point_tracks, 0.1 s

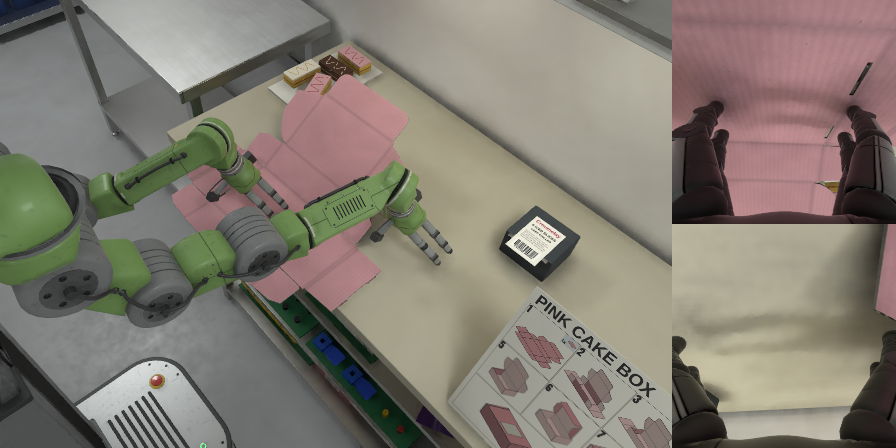R 166 13 1330, 22 34 91, -70 -60 39, 126, tips 19 -101 127, 18 102 129, -18 102 129, -18 -103 129. L -186 -74 1385, 26 36 90, -70 -57 43, 126, tips 17 76 146, 18 -74 146, -18 -75 147, -18 75 147. Base. Camera 1958, 2 -61 -79
0: (401.6, 209.7, 1.220)
1: (431.9, 248.4, 1.301)
2: (384.3, 209.8, 1.359)
3: (0.019, -0.101, 0.127)
4: (0.018, 0.102, 0.129)
5: (-0.018, 0.102, 0.129)
6: (-0.018, -0.103, 0.129)
10: (236.3, 169.8, 1.278)
11: (237.9, 175.5, 1.417)
12: (277.0, 209.3, 1.354)
13: (0.017, 0.076, 0.146)
14: (0.018, -0.074, 0.146)
15: (-0.018, -0.075, 0.147)
16: (-0.018, 0.075, 0.147)
base: (0.000, 0.000, 0.000)

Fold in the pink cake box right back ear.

0: (402.8, 199.5, 1.207)
1: (426.6, 240.1, 1.297)
2: (378.9, 198.9, 1.341)
3: (0.019, -0.102, 0.127)
4: (0.018, 0.103, 0.128)
10: (236.9, 173.6, 1.289)
11: (238.9, 179.6, 1.427)
12: (276.0, 212.4, 1.366)
13: (0.018, 0.073, 0.147)
14: (0.018, -0.074, 0.147)
